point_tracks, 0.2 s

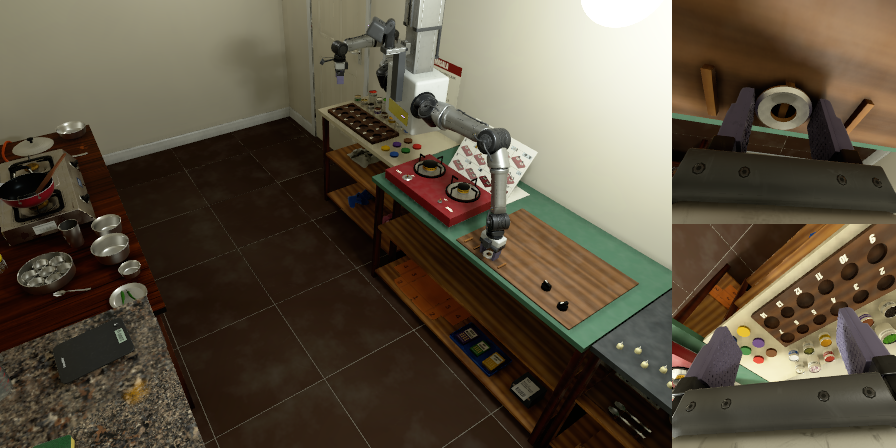R 21 -847 2673, 1 78 63, -7 -63 78, 94. L 665 125 1988, 1 78 63, 57 51 -64, 54. Base. Camera 2165, -1 -78 -63
0: (338.5, 56.8, 2.597)
1: (339.4, 81.3, 2.629)
2: (337.9, 73.9, 2.717)
10: (494.3, 230.6, 1.912)
11: (495.2, 256.6, 1.964)
12: (481.9, 247.2, 2.011)
base: (0.000, 0.000, 0.000)

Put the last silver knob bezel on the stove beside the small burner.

10: (494.3, 230.6, 1.912)
11: (494.6, 256.1, 1.966)
12: (482.5, 247.6, 2.009)
